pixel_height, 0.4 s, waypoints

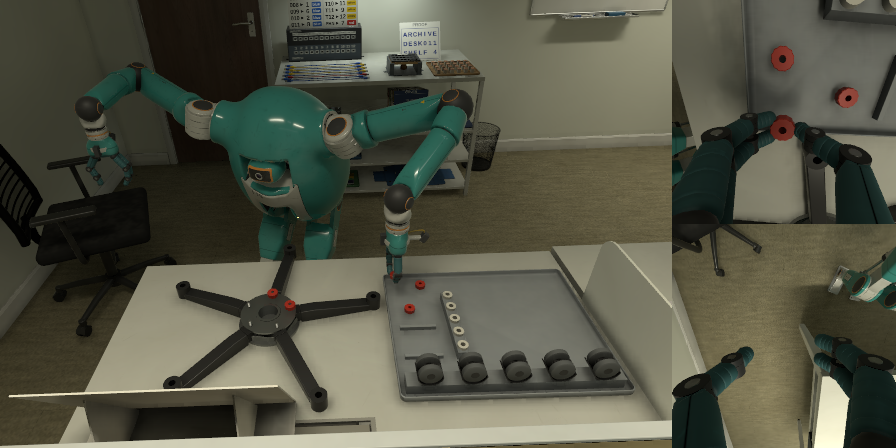R -728 679 1271, 0 100 -1, 100 0 4, 67, tips 0 -43 145, 12 41 147, -12 42 147. L 134 809 937, 0 100 -2, 2 -2 -100, 18, tips 0 19 144, 12 -17 146, -12 -17 146. Base. Camera 872, -2 56 83, 100 3 0

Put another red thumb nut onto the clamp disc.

R113179193500500500501t500500500i500500500m500500500 L339269109501449501485t500482492i500514495m500514495 B500500500
